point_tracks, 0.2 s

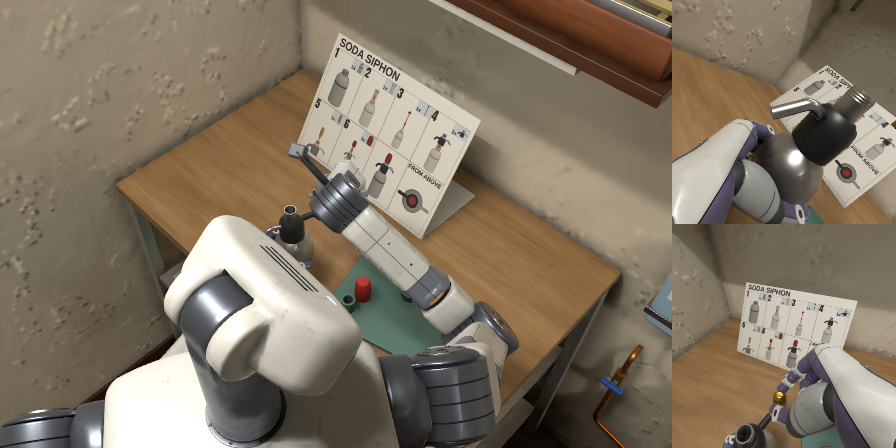R -29 -63 1291, -46 22 86, 62 -61 49, 5, tips 15 33 124, 16 60 126, 6 45 63, -10 42 56, -22 41 51. L -77 52 1431, 88 -15 46, 42 70 -57, 70, tips 15 -5 125, 21 -90 125, 4 -90 125, -12 -92 122, -27 -91 108. Base. Camera 1240, -1 -64 -77
0: (350.5, 169.7, 1.188)
1: (315.1, 192.6, 1.285)
2: (323.5, 184.7, 1.298)
3: (0.015, 0.033, 0.124)
4: (0.016, 0.060, 0.126)
5: (0.006, 0.045, 0.063)
6: (-0.010, 0.042, 0.056)
7: (-0.022, 0.041, 0.051)
10: (241.7, 258.9, 1.376)
11: (305.8, 265.1, 1.406)
12: (288.4, 232.8, 1.457)
13: (0.015, -0.005, 0.125)
14: (0.021, -0.090, 0.125)
15: (0.004, -0.090, 0.125)
16: (-0.012, -0.092, 0.122)
17: (-0.027, -0.091, 0.108)
base: (0.000, 0.000, 0.000)

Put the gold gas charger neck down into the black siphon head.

0: (324.6, 163.2, 1.176)
1: (290.9, 187.0, 1.273)
2: (297.7, 180.4, 1.283)
3: (0.016, 0.047, 0.120)
4: (0.018, 0.048, 0.121)
5: (0.006, 0.044, 0.063)
7: (-0.021, 0.041, 0.052)
10: (241.4, 258.9, 1.376)
11: (304.1, 262.3, 1.409)
12: (289.6, 235.4, 1.453)
13: (0.015, -0.029, 0.124)
14: (0.021, -0.079, 0.126)
15: (0.004, -0.086, 0.125)
16: (-0.012, -0.088, 0.122)
17: (-0.027, -0.091, 0.109)
